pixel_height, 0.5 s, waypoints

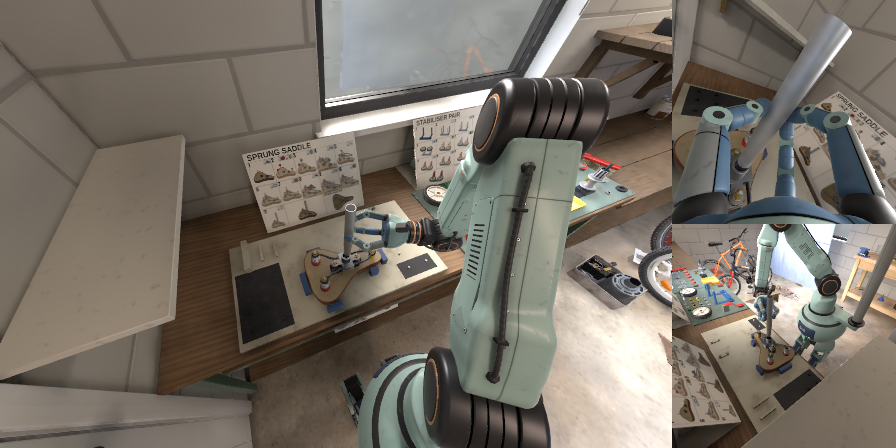R 37 471 367, -100 -2 6, 6 -3 100, 15, tips 0 -26 147, 8 8 142, -7 8 142. Base. Head -22 51. Camera 709, 0 77 63, 100 0 0

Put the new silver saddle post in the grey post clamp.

R348229231500500500485t500532483i501481495m501480493 B500501500 E500500
